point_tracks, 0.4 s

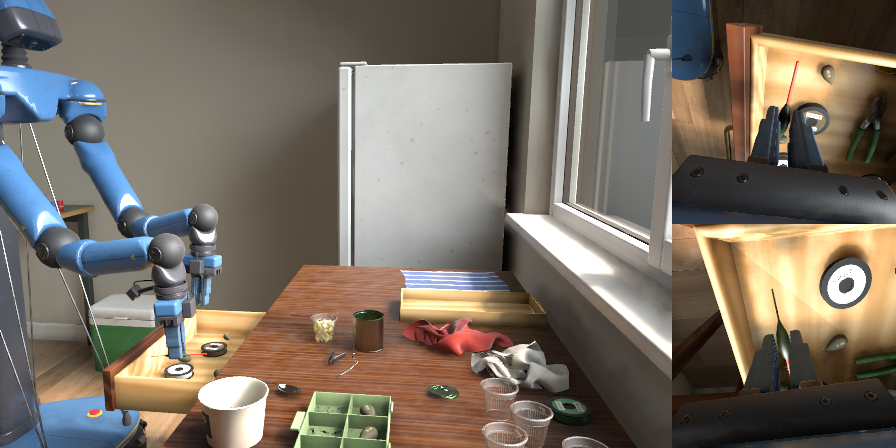R -346 276 1204, 5 98 17, 2 -17 99, 16. L -368 205 1501, -6 99 9, 98 7 -17, 15. Base. Camera 1215, 0 -99 -17
0: (170.7, 296.8, 1.184)
1: (173.6, 353.1, 1.186)
2: (178.7, 346.5, 1.222)
10: (201.3, 254.9, 1.490)
11: (205.8, 299.2, 1.498)
12: (193.7, 297.9, 1.504)
base: (0.000, 0.000, 0.000)

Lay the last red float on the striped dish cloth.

0: (166.7, 281.2, 1.197)
1: (174.6, 336.5, 1.198)
2: (176.8, 331.5, 1.231)
10: (195.4, 240.2, 1.513)
11: (209.9, 281.9, 1.515)
12: (198.9, 283.8, 1.521)
